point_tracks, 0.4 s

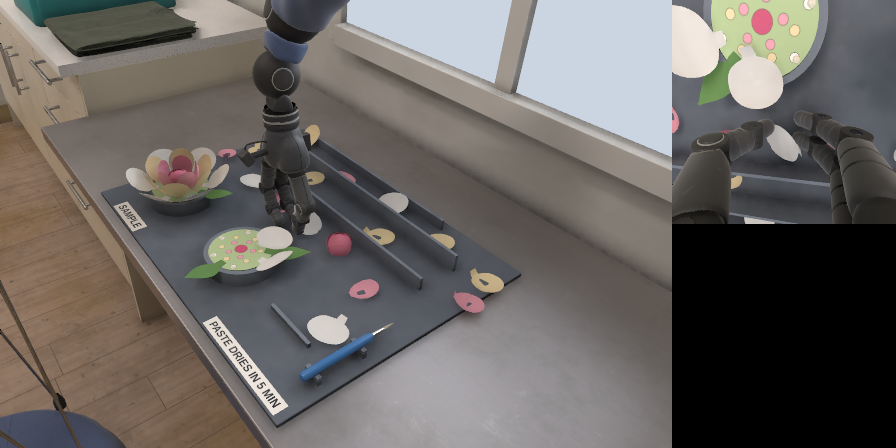R -82 -11 1010, 5 86 50, -55 -40 73, 24, tips 0 -24 176, 15 22 178, -15 22 178. Base. Camera 634, 3 -80 -60
0: (284.1, 156.4, 0.950)
1: (296.3, 221.7, 0.994)
2: (284.4, 212.4, 1.026)
3: (0.000, -0.024, 0.176)
4: (0.015, 0.022, 0.178)
5: (-0.015, 0.022, 0.178)
base: (0.000, 0.000, 0.000)

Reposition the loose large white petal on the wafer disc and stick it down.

0: (279.5, 152.1, 0.960)
1: (293.4, 218.2, 1.000)
2: (278.7, 206.7, 1.040)
3: (0.000, -0.030, 0.176)
4: (0.015, 0.029, 0.178)
5: (-0.015, 0.028, 0.178)
